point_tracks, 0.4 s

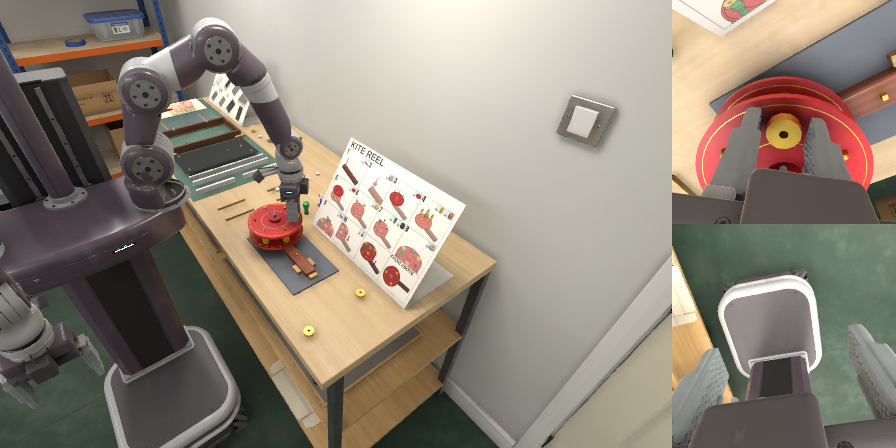R -496 292 674, -1 77 64, -80 37 -46, 94. L -122 -32 1066, 0 77 64, -7 64 -77, 35. Base. Camera 755, 0 -77 -64
0: (32.2, 344.5, 0.597)
1: (100.1, 363.9, 0.700)
2: (29.3, 399.5, 0.647)
10: (290.2, 177.2, 0.990)
11: (291.8, 218.0, 1.045)
12: (294.8, 206.4, 1.088)
base: (0.000, 0.000, 0.000)

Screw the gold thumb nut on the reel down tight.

0: (32.1, 344.6, 0.597)
1: (100.0, 363.9, 0.700)
2: (29.2, 399.5, 0.647)
10: (289.9, 177.2, 0.990)
11: (299.8, 216.2, 1.052)
12: (286.9, 208.5, 1.080)
